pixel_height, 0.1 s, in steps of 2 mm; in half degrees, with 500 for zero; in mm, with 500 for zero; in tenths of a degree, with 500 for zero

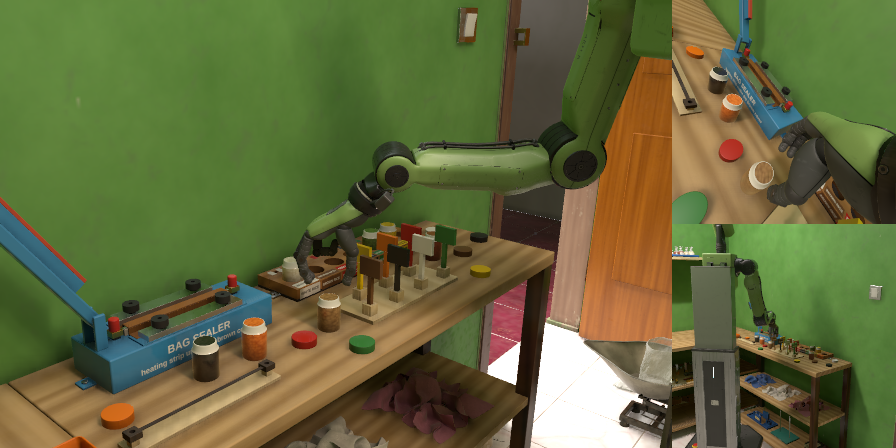R -9 430 1050, 0 100 0, -98 0 21, 50, tips 15 14 124, 24 79 125, 6 79 125, -10 40 66. Base. Camera 1320, 0 30 95, 100 -1 0

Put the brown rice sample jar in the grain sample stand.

R328279444500496500499t500500500i500500500r500500500
